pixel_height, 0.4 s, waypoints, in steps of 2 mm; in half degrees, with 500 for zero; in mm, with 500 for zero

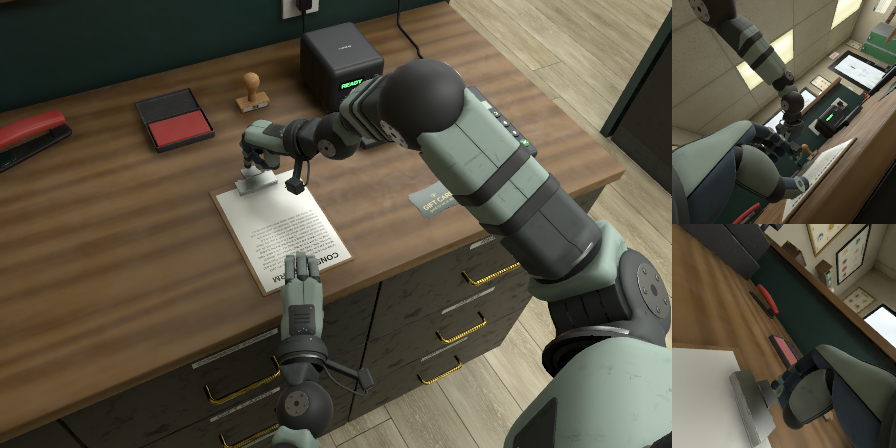R -101 729 682, -33 94 12, -80 -35 49, 0, tips 18 37 68, 14 42 105, 5 37 62, -8 34 55. L 3 716 447, -5 55 83, 6 83 -55, 40, tips 13 -13 104, 17 -66 105, 4 -66 105, -10 -66 103. Camera 1641, 5 79 61, 100 -6 0

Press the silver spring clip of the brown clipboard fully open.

R258145486t500500500i500499500m500500500r500500500 L281277479500500500512t500506500i500494500m500495500r500493500
